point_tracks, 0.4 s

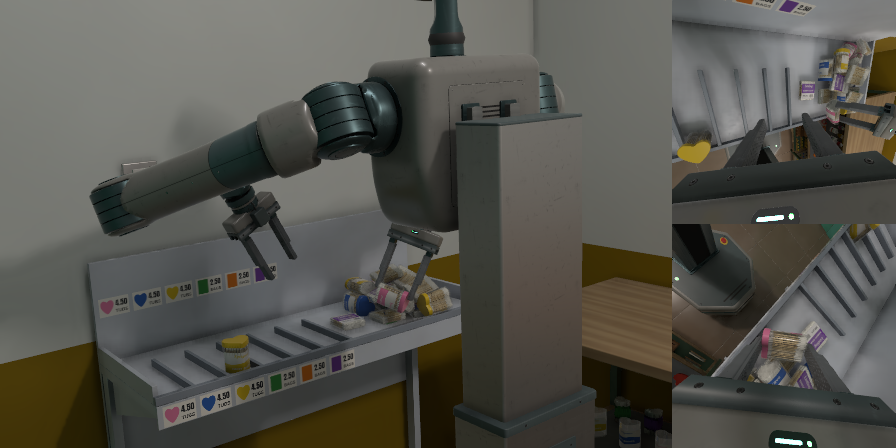R 148 164 1962, -36 93 0, -89 -35 31, 78. L -131 95 1828, 43 80 41, 64 -59 49, 67. Base. Camera 630, -5 -98 -19
0: (411.3, 243.8, 1.961)
1: (411.8, 295.5, 1.947)
2: (376.5, 281.1, 1.977)
10: (254.8, 222.2, 1.779)
11: (291.5, 252.2, 1.849)
12: (266.4, 275.0, 1.807)
base: (0.000, 0.000, 0.000)

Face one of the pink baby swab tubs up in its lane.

0: (392.9, 227.7, 1.976)
1: (389.2, 276.1, 1.928)
2: (363.7, 268.1, 1.999)
10: (267.3, 216.1, 1.785)
11: (307.8, 243.1, 1.849)
12: (276.1, 260.7, 1.855)
